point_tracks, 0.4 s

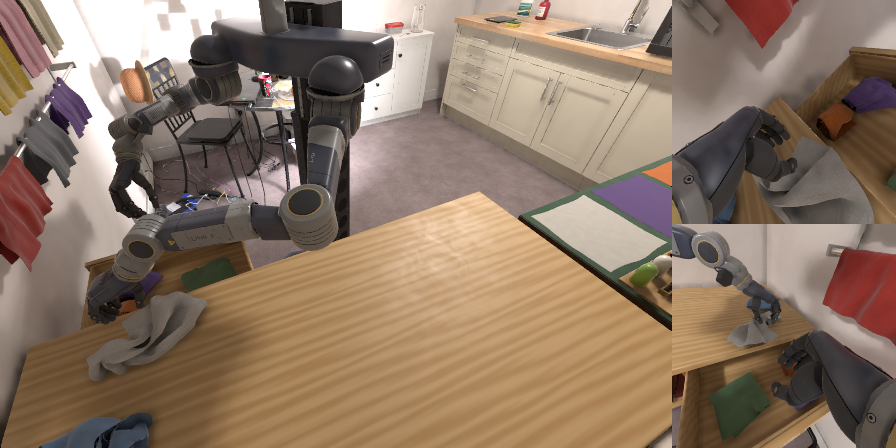R -510 -43 851, 48 80 34, -33 53 -78, 30, tips 14 25 124, 21 69 126, 4 69 125, -12 70 121, -28 71 109. L -467 182 702, -5 75 66, 98 -9 18, 30, tips 15 -24 125, 21 -70 126, 4 -69 125, -13 -70 122, -28 -72 110. Base. Camera 1449, -3 -74 -67
0: (115.0, 169.1, 0.810)
1: (154.2, 202.9, 0.870)
2: (139.6, 211.9, 0.832)
3: (0.014, 0.025, 0.124)
4: (0.021, 0.069, 0.126)
5: (0.004, 0.069, 0.125)
6: (-0.012, 0.070, 0.121)
7: (-0.028, 0.071, 0.109)
10: (102.9, 268.9, 0.623)
11: (138.7, 302.6, 0.706)
12: (113.9, 305.7, 0.697)
13: (0.015, -0.024, 0.125)
14: (0.021, -0.070, 0.126)
15: (0.004, -0.069, 0.125)
16: (-0.013, -0.070, 0.122)
17: (-0.028, -0.072, 0.110)
base: (0.000, 0.000, 0.000)

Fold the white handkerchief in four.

0: (108.1, 164.0, 0.821)
1: (147.8, 197.4, 0.866)
2: (130.7, 206.2, 0.832)
3: (0.015, 0.025, 0.124)
6: (-0.012, 0.069, 0.121)
10: (89.3, 275.7, 0.635)
11: (127.9, 308.0, 0.718)
12: (105.0, 309.5, 0.714)
15: (0.004, -0.070, 0.125)
17: (-0.028, -0.073, 0.109)
